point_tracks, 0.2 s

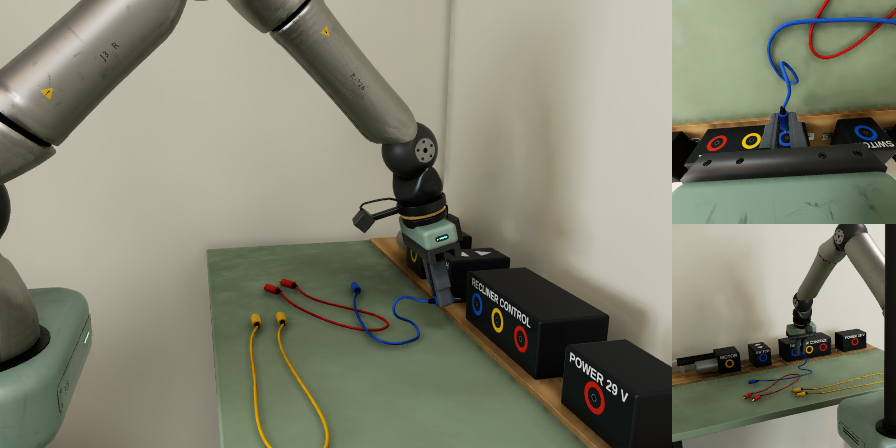R 156 105 908, 24 93 28, -22 -23 95, 13. Camera 1160, 0 -97 -23
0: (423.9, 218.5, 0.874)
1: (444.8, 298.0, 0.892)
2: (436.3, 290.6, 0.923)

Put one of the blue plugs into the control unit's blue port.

0: (437.7, 223.9, 0.881)
1: (456.7, 301.1, 0.905)
2: (451.2, 296.5, 0.924)
